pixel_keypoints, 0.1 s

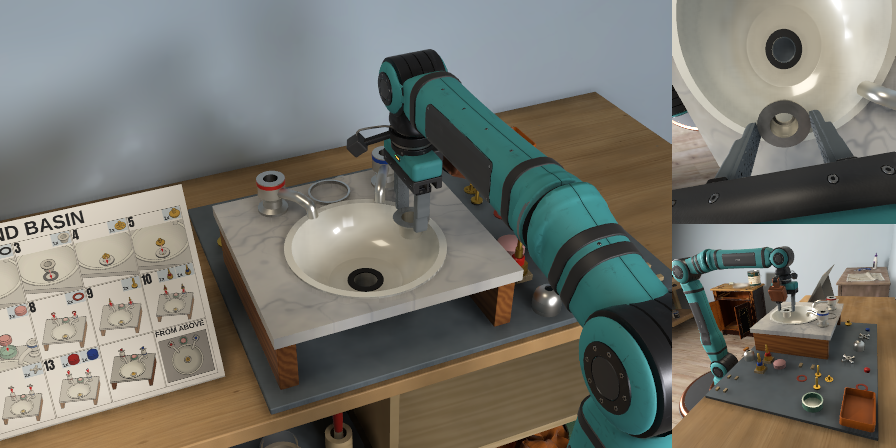R 118 -18 1295, 4 81 58, -35 -53 77, 57. Camera 924, -3 -81 -58

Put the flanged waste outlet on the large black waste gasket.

R539420514547532517532500510
